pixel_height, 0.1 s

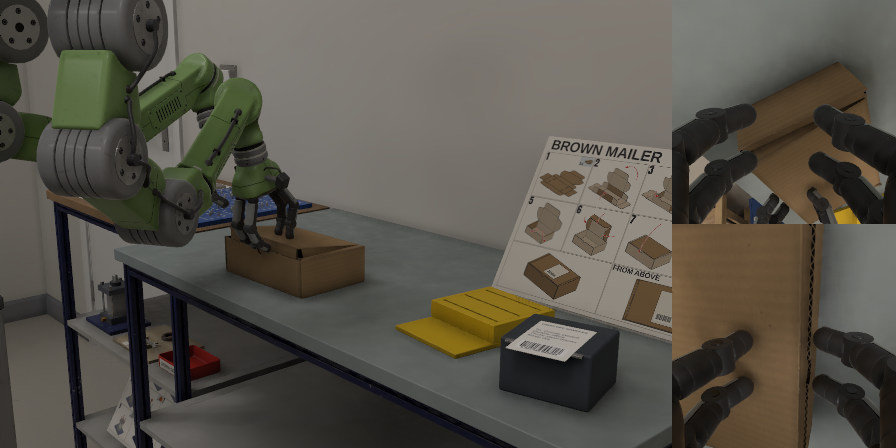R -120 370 1455, 19 97 17, -72 26 -65, 38, tips 18 -27 147, 18 27 146, -18 28 147, -18 -30 147. L -203 330 1621, 28 94 -20, 94 -22 28, 36, tips 19 26 146, 18 -26 146, -18 -26 146, -18 26 147. Base. Camera 462, 0 23 97, 100 1 0

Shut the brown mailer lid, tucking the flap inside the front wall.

R269244078493500506499t500501500i500501500m500501500r500506499 L235196132500500500499t499500500i500500500m500501501r500500500 B500500500
